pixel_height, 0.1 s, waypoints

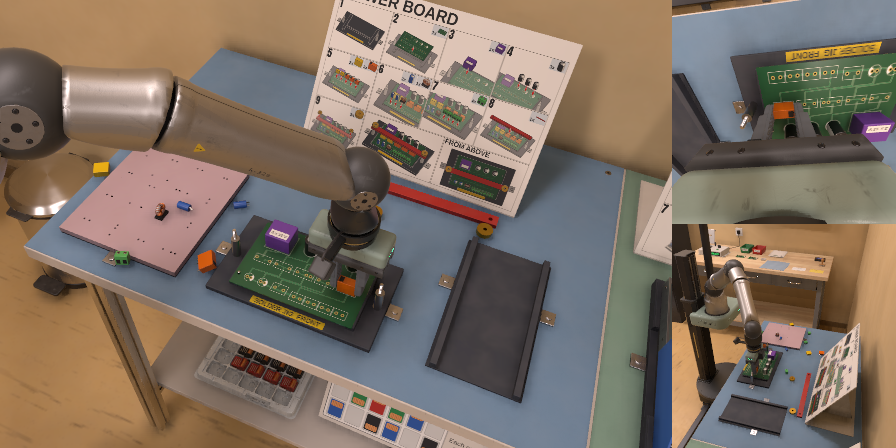R 59 729 511, 2 100 3, -92 0 39, 28. Base. Camera 760, 4 76 65, 100 -6 0

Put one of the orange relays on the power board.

R347281030500500501510 B500501500
